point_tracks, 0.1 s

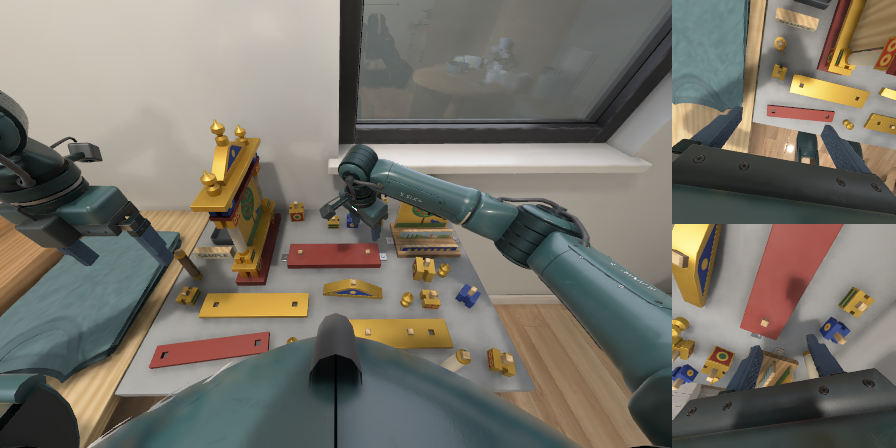R 77 11 584, 17 57 80, -64 -55 53, 62. L -330 51 351, 0 70 72, 100 0 0, 110. Base. Head 0 46. Camera 517, 0 -70 -72
0: (361.1, 196.8, 0.488)
1: (376.2, 236.4, 0.563)
2: (353.9, 218.7, 0.606)
10: (55.9, 195.2, 0.265)
11: (165.9, 255.4, 0.351)
12: (82.8, 255.6, 0.351)
base: (0.000, 0.000, 0.000)
head: (-0.001, 0.798)

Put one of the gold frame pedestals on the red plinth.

0: (374.0, 199.3, 0.481)
1: (385.7, 242.4, 0.550)
2: (365.8, 222.0, 0.599)
10: (56.1, 195.1, 0.265)
11: (166.0, 255.3, 0.351)
12: (82.9, 255.5, 0.351)
